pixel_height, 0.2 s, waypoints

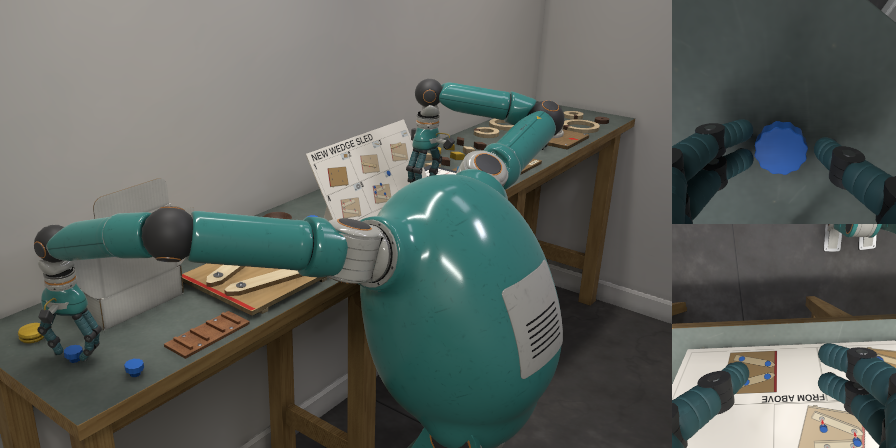R 236 697 1902, 0 100 0, -64 0 -76, 49, tips 0 -34 146, 12 32 147, -12 32 147. L -536 839 1302, 0 100 -1, -98 0 19, 43, tips 0 30 146, 12 -30 147, -12 -30 147. Base. Camera 865, 0 40 92, 100 0 0

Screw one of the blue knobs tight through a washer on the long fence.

R424179168500500500501t500500500i500500500m500500500 L071348026499500500501t500500500i500500500m500500500 B500500500
